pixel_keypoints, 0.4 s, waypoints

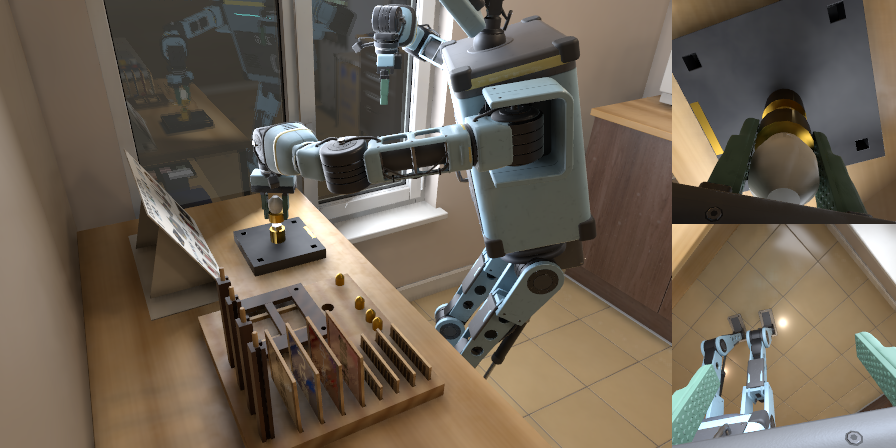R 144 -382 1507, 1 87 49, 11 -49 87, 110. L -160 -26 1366, 1 87 49, -100 -4 9, 40. Base. Camera 757, -1 -87 -49

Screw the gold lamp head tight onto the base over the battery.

R549243500547315500548297500 L437423501431484501449485502 B500500500
